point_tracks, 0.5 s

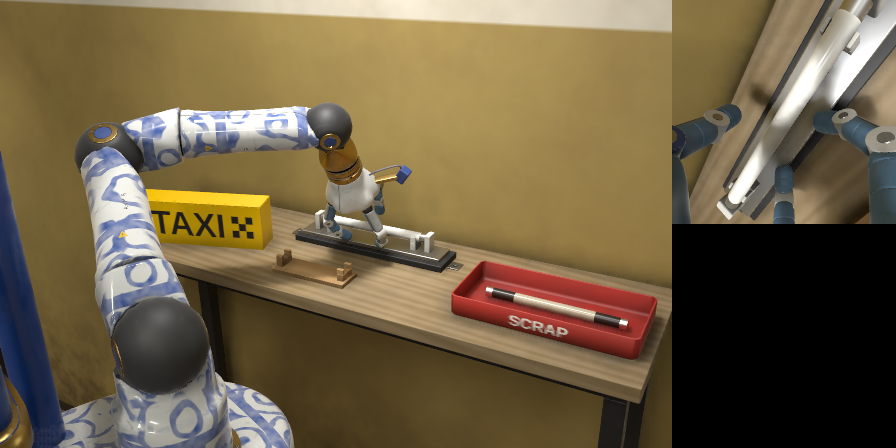R 56 9 1314, 27 62 73, -45 75 -48, 65, tips 0 -48 147, 31 18 146, -32 19 147. Base. Camera 581, -4 -91 -40
0: (349.1, 183.1, 1.226)
1: (376.7, 210.1, 1.335)
2: (355.9, 246.5, 1.294)
3: (0.000, -0.048, 0.147)
4: (0.031, 0.018, 0.146)
5: (-0.032, 0.019, 0.147)
base: (0.000, 0.000, 0.000)

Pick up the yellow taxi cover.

0: (333.4, 144.8, 1.205)
1: (363.9, 171.8, 1.319)
2: (337.3, 217.0, 1.265)
3: (0.000, -0.055, 0.147)
4: (0.044, 0.025, 0.147)
5: (-0.044, 0.025, 0.147)
